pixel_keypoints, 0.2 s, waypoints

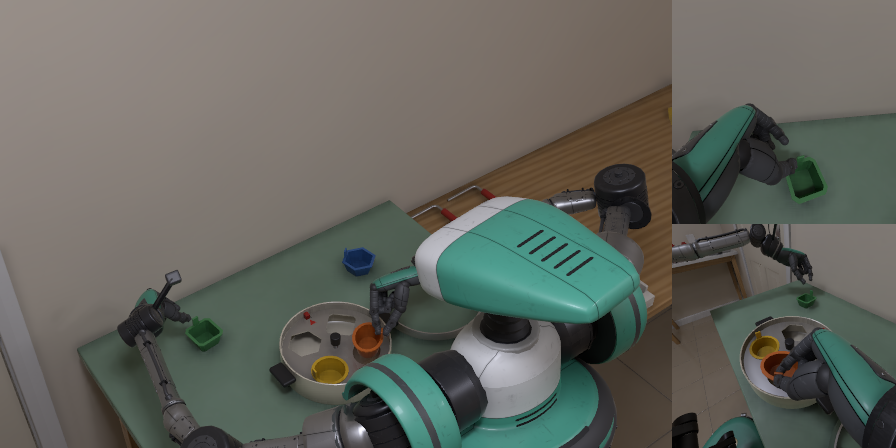R 91 205 1806, -17 98 2, -97 -17 20, 0, tips 15 40 124, 16 54 126, 6 45 63, -10 43 56, -22 41 51. L -318 180 1882, 50 29 82, 67 46 -58, 11, tips 15 -28 124, 15 -65 125, 7 -44 75, -10 -40 66, -21 -39 59. Base. Camera 2286, -2 -76 -65

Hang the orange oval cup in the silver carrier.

R558574504550665505538660506t501510496i502488496m500500501r500500500l500500500 L305610500348635501341625499t500500500i499500500m500500499r500501499l500500500 B500500500
